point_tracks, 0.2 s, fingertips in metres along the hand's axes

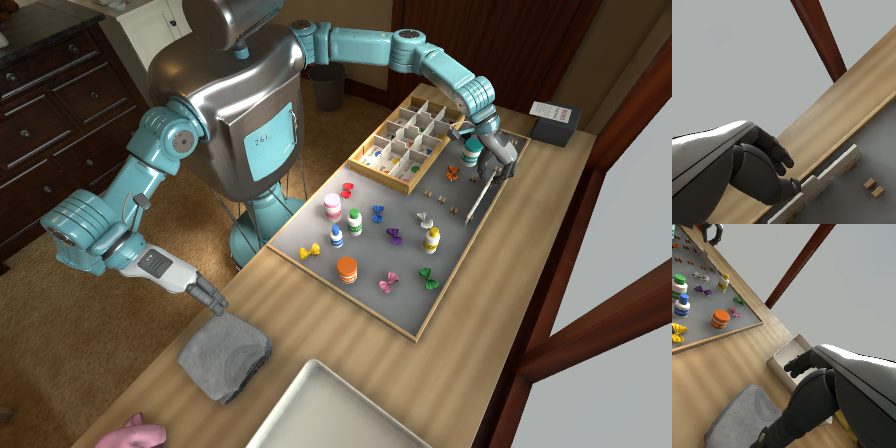R -261 130 609, 7 59 81, 90 32 -31, 96, tips 15 -12 123, 21 106 124, 4 106 125. L 407 -124 860, 7 58 81, -81 -44 38, 16, tips 15 -31 125, 21 -62 125, 4 -62 125. Base. Camera 763, -7 -59 -81
0: (164.4, 260.8, 0.512)
1: (173.2, 280.8, 0.627)
2: (220.3, 304.6, 0.591)
3 thumb: (0.015, -0.012, 0.123)
4 index: (0.021, 0.106, 0.124)
5 middle: (0.004, 0.106, 0.125)
10: (504.6, 140.5, 0.763)
11: (481.7, 173.6, 0.867)
12: (495.2, 178.8, 0.853)
13 thumb: (0.015, -0.031, 0.125)
14 index: (0.021, -0.062, 0.125)
15 middle: (0.004, -0.062, 0.125)
base: (0.000, 0.000, 0.000)

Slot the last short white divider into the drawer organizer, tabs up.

0: (164.6, 260.9, 0.512)
1: (173.3, 280.8, 0.627)
2: (220.4, 304.7, 0.591)
10: (500.2, 150.6, 0.786)
11: (478.3, 181.5, 0.891)
12: (491.5, 186.9, 0.877)
13 thumb: (0.015, -0.030, 0.125)
